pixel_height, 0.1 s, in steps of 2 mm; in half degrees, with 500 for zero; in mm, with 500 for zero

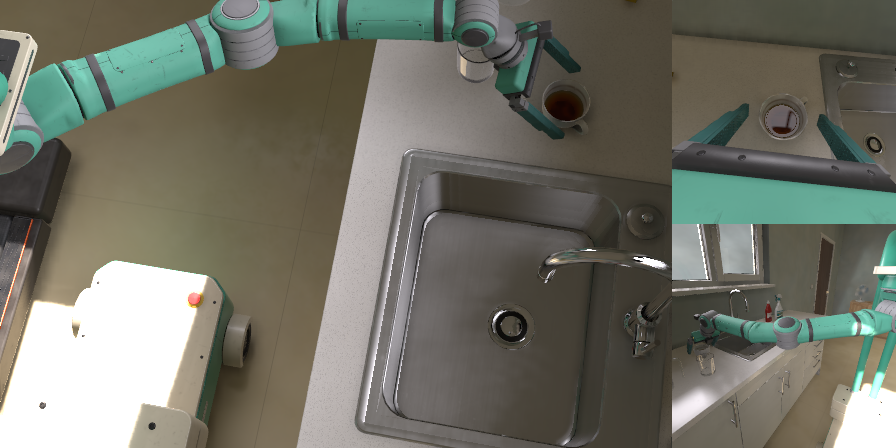R 299 1613 783, 62 76 -19, -29 0 -96, 128. Camera 2585, -7 94 32, 100 7 0

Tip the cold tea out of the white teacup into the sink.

R568103480500500500500
